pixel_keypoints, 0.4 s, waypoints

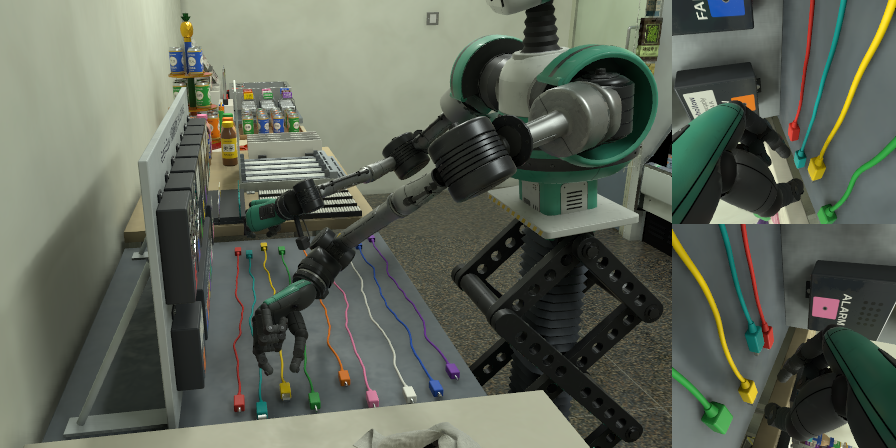R -185 25 1582, -12 34 93, -99 6 -15, 14, tips 15 26 125, 15 66 126, 6 44 74, -10 40 66, -21 39 59. L -86 222 1006, 12 83 -54, 99 -6 13, 13, tips 15 -27 124, 15 -66 125, 6 -44 74, -10 -40 66, -21 -39 59. Base. Camera 1336, -1 -95 -32

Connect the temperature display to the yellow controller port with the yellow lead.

R431508507434532506424533506t500500500i500501500m500500500r500500500l500500500 L442636503457737504439740504t500500500i499499501m500500500r500500500l500500500 B500500500
